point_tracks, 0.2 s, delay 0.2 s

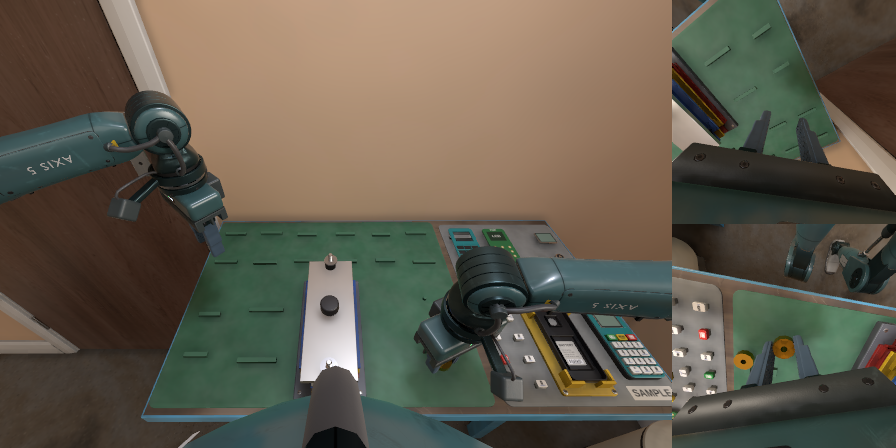R 170 216 462, 0 73 68, -92 27 -29, 27. L -216 30 492, 0 73 68, -74 -46 49, 37. Base. Head 0 43. Camera 504, 0 -73 -68
0: (464.0, 320.2, 0.380)
1: (453.3, 352.3, 0.468)
2: (429.3, 364.3, 0.455)
10: (183.3, 182.2, 0.410)
11: (199.8, 232.5, 0.506)
12: (217.3, 249.0, 0.478)
base: (0.000, 0.000, 0.000)
head: (-0.001, 0.751)

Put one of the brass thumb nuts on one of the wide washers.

0: (414.1, 268.5, 0.391)
1: (410.0, 309.9, 0.478)
2: (391.5, 319.6, 0.466)
10: (183.3, 182.3, 0.411)
11: (199.8, 232.5, 0.507)
12: (217.3, 248.9, 0.479)
